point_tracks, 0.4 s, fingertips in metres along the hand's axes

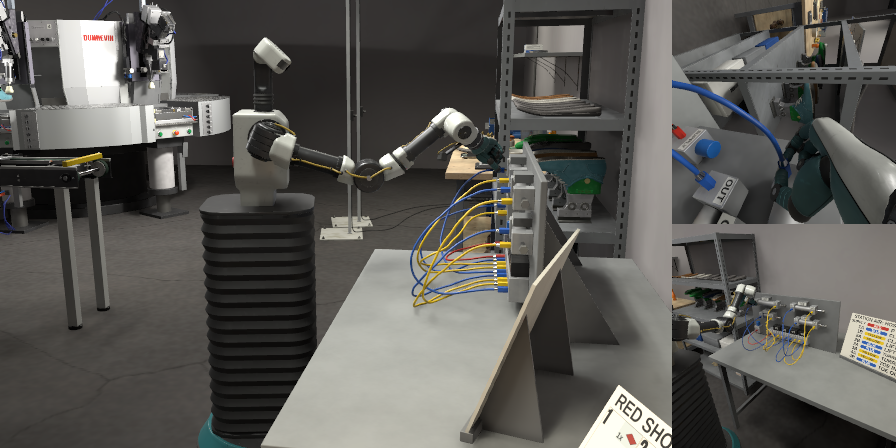R 519 -164 2222, 71 70 1, 20 -22 96, 3, tips 18 33 107, 18 58 108, 7 45 63, -10 43 57, -22 41 51. Base. Camera 651, -1 -97 -22
0: (473.2, 143.9, 2.220)
1: (500.6, 171.2, 2.211)
2: (500.4, 170.2, 2.233)
3 thumb: (0.018, 0.033, 0.107)
4 index: (0.018, 0.058, 0.108)
5 middle: (0.007, 0.045, 0.063)
6 ring: (-0.010, 0.043, 0.057)
7 little: (-0.022, 0.041, 0.051)
base: (0.000, 0.000, 0.000)

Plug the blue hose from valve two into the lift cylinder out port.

0: (476.8, 143.8, 2.217)
1: (504.2, 171.1, 2.209)
2: (504.0, 170.2, 2.228)
3 thumb: (0.020, 0.055, 0.094)
4 index: (0.023, 0.038, 0.094)
5 middle: (0.007, 0.046, 0.062)
6 ring: (-0.011, 0.043, 0.056)
